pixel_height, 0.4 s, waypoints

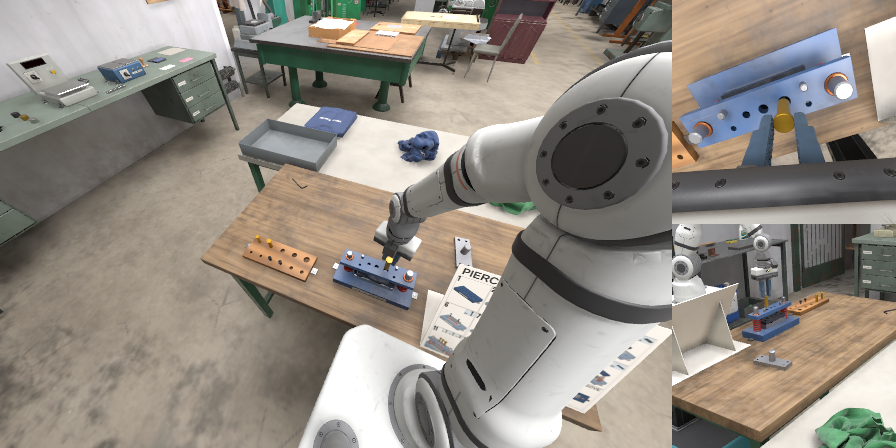R 161 589 333, 0 100 -1, 80 -1 -61, 21. Base. Camera 766, 0 79 62, 100 0 0

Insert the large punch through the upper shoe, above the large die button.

R389259172499500500479 B500500500
